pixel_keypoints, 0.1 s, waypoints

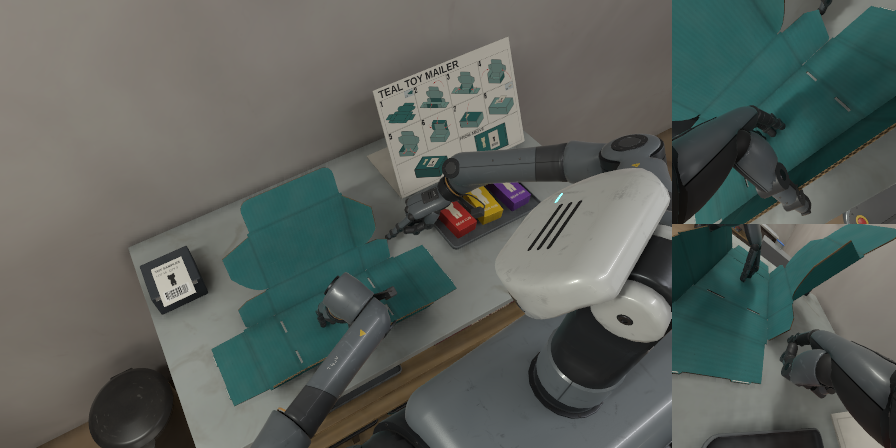R 208 18 1283, 1 61 79, -100 6 -4, 0, tips 34 82 88, 31 125 113, 6 40 64, -13 38 59. L 26 239 1124, 18 82 54, 41 44 -80, 96, tips 17 13 122, 29 -107 123, 6 -107 124, -18 -107 121. Base. Camera 1074, -7 -61 -79

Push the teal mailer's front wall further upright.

R577476507576520507568522507t500500501i500503497m500500500r500499500 L500605508523690504501643505t499501499i500499500m500492499r500500500 B500500500
